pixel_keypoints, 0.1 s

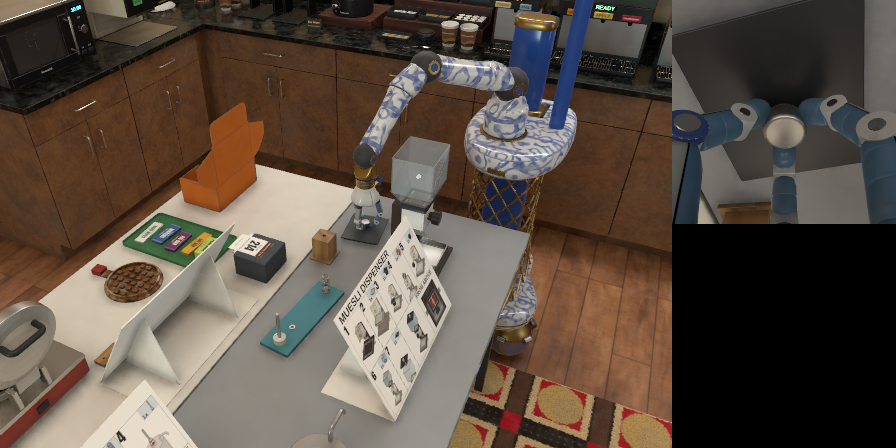R 95 -2 1916, 3 81 59, 47 51 -72, 23, tips 0 -19 146, 17 11 146, -16 10 146. Base. Camera 1924, -2 -81 -59

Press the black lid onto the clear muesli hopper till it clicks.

R528451499526494497530501502t500520490i476485484m523486485
